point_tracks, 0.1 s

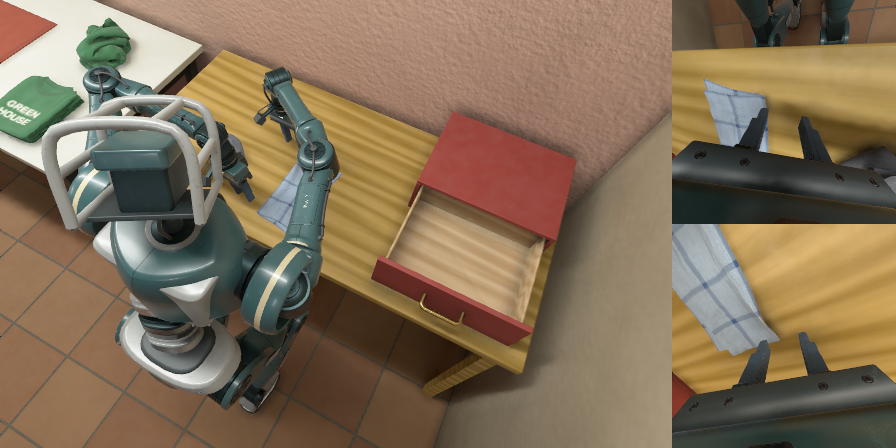R -128 -256 1239, 12 59 80, -77 -45 46, 41. L -257 -87 1133, 20 60 78, -74 -43 52, 43. Base. Camera 1801, 6 -50 -86
0: (284.7, 107.6, 1.144)
1: (300.7, 143.2, 1.226)
2: (286.3, 136.1, 1.253)
10: (225.7, 161.5, 1.040)
11: (236.4, 187.7, 1.149)
12: (250.3, 196.6, 1.117)
base: (0.000, 0.000, 0.000)

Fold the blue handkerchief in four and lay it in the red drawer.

0: (295.9, 111.8, 1.116)
1: (307.2, 150.5, 1.194)
2: (295.5, 138.8, 1.228)
10: (230.3, 154.5, 1.034)
11: (243.6, 179.5, 1.147)
12: (253.6, 192.1, 1.106)
